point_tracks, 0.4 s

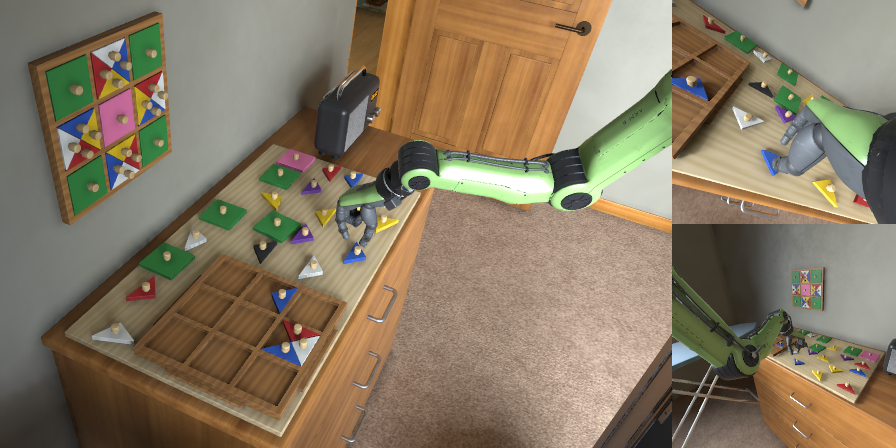R 37 26 1161, -5 81 59, -84 -35 41, 12, tips 15 27 125, 15 66 126, 7 43 74, -10 40 66. Base. Camera 802, 11 -78 -61
0: (357.8, 185.0, 1.091)
1: (360.5, 238.9, 1.155)
2: (346.6, 233.1, 1.168)
3: (0.015, 0.027, 0.125)
4: (0.015, 0.066, 0.126)
5: (0.007, 0.043, 0.074)
6: (-0.010, 0.040, 0.066)
base: (0.000, 0.000, 0.000)

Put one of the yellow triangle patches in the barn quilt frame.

0: (383.4, 162.9, 1.162)
1: (381.2, 214.7, 1.227)
2: (370.4, 206.9, 1.245)
3: (0.015, 0.028, 0.125)
4: (0.015, 0.067, 0.126)
5: (0.007, 0.043, 0.073)
